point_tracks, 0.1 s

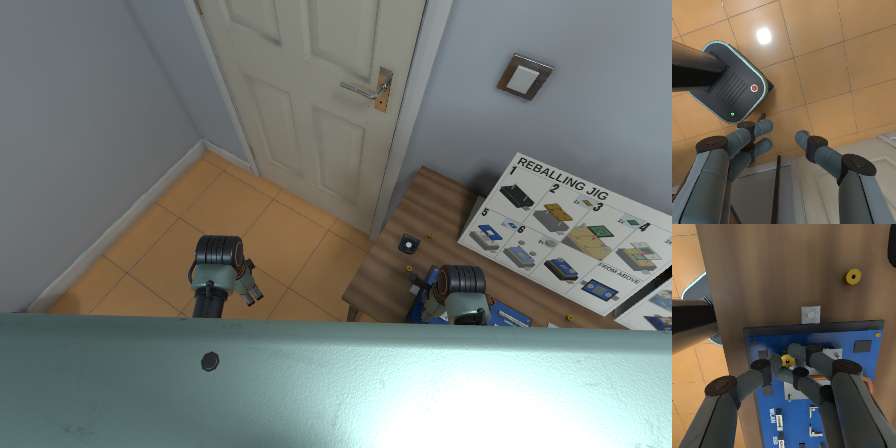R 238 215 814, -1 43 90, 53 -76 37, 0, tips 0 -10 145, 12 12 147, -12 -3 142. L -224 164 798, -3 46 89, -62 -70 35, 24, tips 0 21 145, 12 -20 147, -12 -20 146. Base. Camera 872, 0 -44 -90
0: (441.1, 295.1, 0.706)
1: (424.9, 308.9, 0.810)
2: (428.1, 302.3, 0.818)
3: (0.000, -0.010, 0.145)
4: (0.012, 0.012, 0.147)
5: (-0.012, -0.003, 0.142)
10: (235.0, 272.1, 0.692)
11: (242.6, 280.9, 0.806)
12: (251.6, 294.1, 0.790)
13: (0.000, 0.021, 0.145)
14: (0.012, -0.020, 0.147)
15: (-0.012, -0.020, 0.146)
base: (0.000, 0.000, 0.000)

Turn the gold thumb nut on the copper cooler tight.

0: (441.6, 294.5, 0.706)
1: (424.4, 306.8, 0.812)
2: (430.7, 303.2, 0.816)
3: (0.000, 0.005, 0.137)
4: (0.012, -0.001, 0.141)
5: (-0.012, -0.004, 0.141)
10: (235.3, 272.0, 0.692)
11: (242.7, 280.7, 0.806)
12: (251.8, 294.0, 0.790)
15: (-0.012, -0.020, 0.147)
